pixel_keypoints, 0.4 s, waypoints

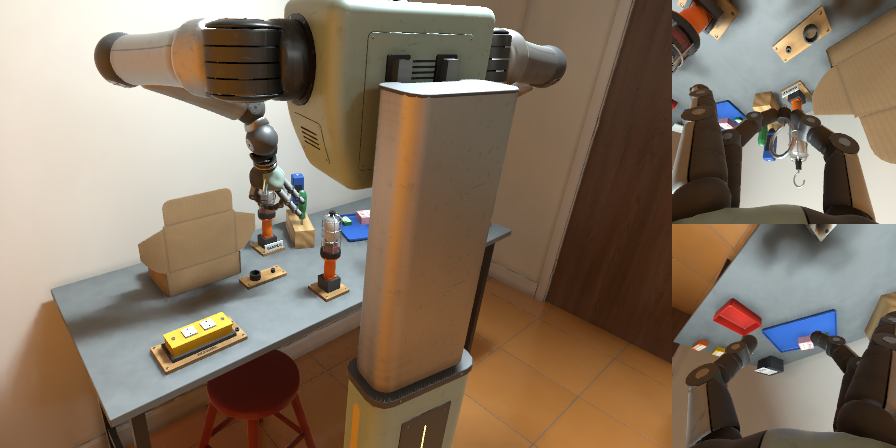R 231 -54 1396, -7 63 77, -100 -2 -7, 59, tips 0 -40 145, 23 100 132, 0 37 146, -23 102 129. L -183 -53 1258, -2 65 76, -100 -5 2, 10, tips 0 15 145, 23 -83 144, 0 -13 146, -23 -86 142. Camera 1518, 5 -90 -43

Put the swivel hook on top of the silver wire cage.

R581432500586473500559472499t500500500i500504497m500500500r500500500 L458402445456453448464453449t500494498i500495496m500510496r500497498
